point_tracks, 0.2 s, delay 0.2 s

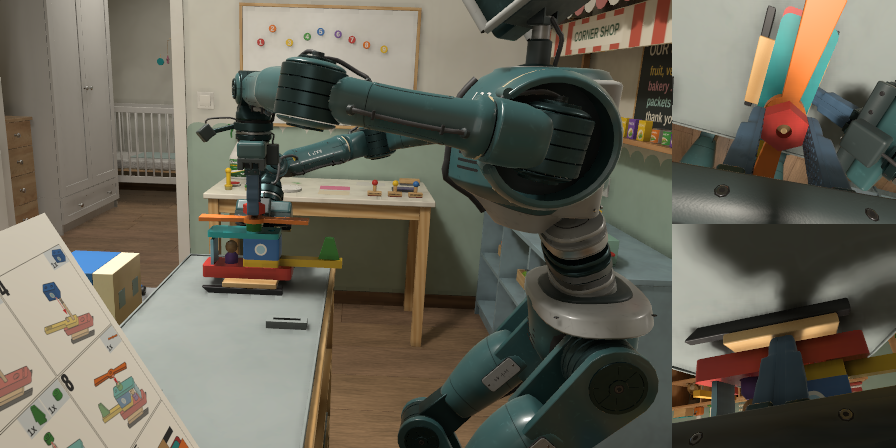R -152 68 1135, -6 89 -46, 100 6 -2, 0. L -150 -33 1062, -3 97 23, -5 -23 97, 34. Base. Camera 391, 3 -97 -24
0: (264.4, 204.3, 1.189)
1: (252.3, 257.7, 1.135)
2: (262.5, 258.3, 1.135)
10: (252.6, 138.9, 1.034)
11: (254.4, 202.0, 1.088)
12: (251.7, 208.0, 1.036)
base: (0.000, 0.000, 0.000)

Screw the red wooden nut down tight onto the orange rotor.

0: (264.3, 206.0, 1.190)
1: (252.2, 259.5, 1.136)
2: (262.6, 260.1, 1.136)
10: (253.2, 140.1, 1.035)
11: (258.2, 205.4, 1.069)
12: (249.3, 206.7, 1.056)
